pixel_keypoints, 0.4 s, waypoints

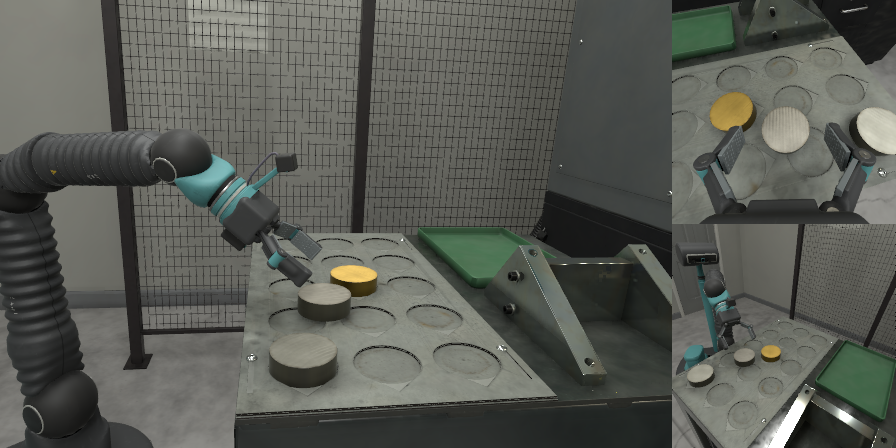R -33 60 663, 76 64 10, -9 26 -96, 96. Camera 1196, 4 -96 -26

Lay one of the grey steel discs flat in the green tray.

R423525512492583511483632512
